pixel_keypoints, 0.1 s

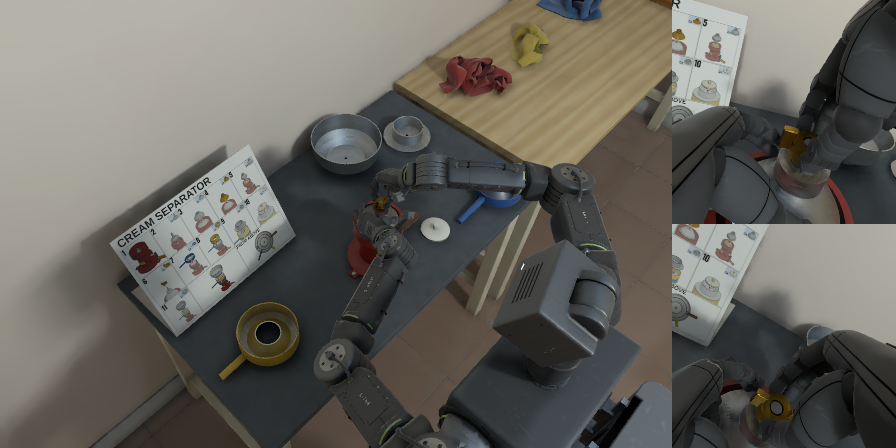R 109 -56 1417, -16 65 74, -59 -67 45, 20, tips 12 22 104, 19 54 105, 5 54 105, -9 36 47, -19 35 43. L 107 -26 1450, 34 -26 90, 91 32 -25, 72, tips 12 3 105, 20 -81 106, 6 -82 106, -9 -34 55, -18 -33 50. Base. Camera 2117, 0 -60 -80

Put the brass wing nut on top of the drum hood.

R555412501547469503541459498t501516495i499492498m499492497r500500500l500500500 L528502500i500500500r500500499l500500500 B500500500
